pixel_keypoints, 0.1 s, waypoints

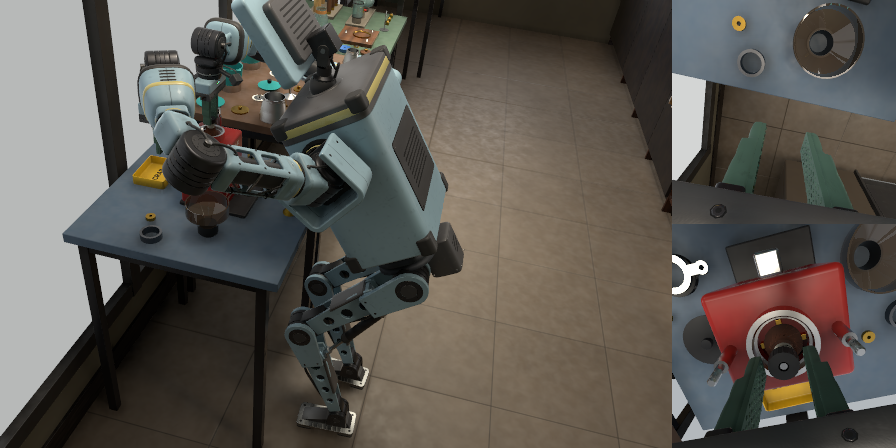R -342 -291 1717, -9 80 59, -24 55 -80, 34. L -398 -176 1495, -9 80 59, 97 21 -14, 32. Base. Camera 1837, 9 -80 -59

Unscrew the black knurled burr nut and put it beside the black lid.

R373278500382335497367344502 L329319500343392500323385500 B500500500
